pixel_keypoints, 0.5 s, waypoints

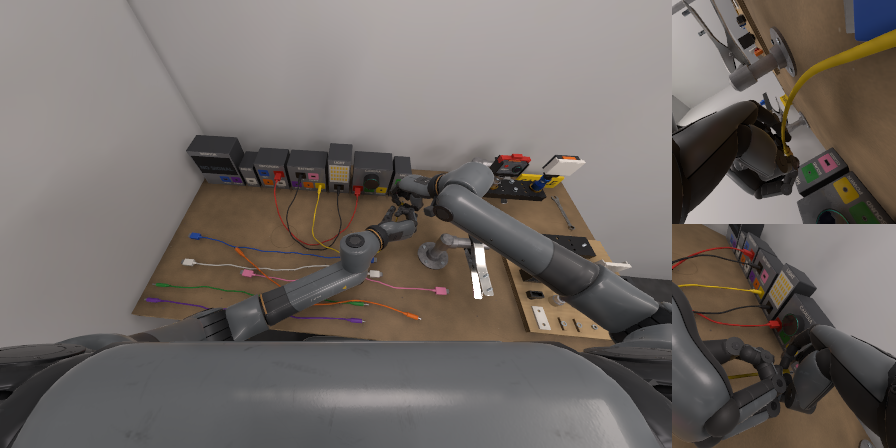R 197 -56 674, -6 51 86, -56 -73 39, 0, tips 15 35 107, 25 54 109, 6 45 64, -14 42 57. L 188 -38 656, 22 -71 67, -97 -21 9, 15, tips 20 -26 124, 25 -68 125, 6 -47 118, -12 -33 68. Base. Head 0 58. Camera 1440, 0 -53 -85

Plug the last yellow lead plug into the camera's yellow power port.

R578431499t505510495i499490493m500500501r500500501 L562525501559477501566480503t500485498i499513500m500498501r500500499 B500500500
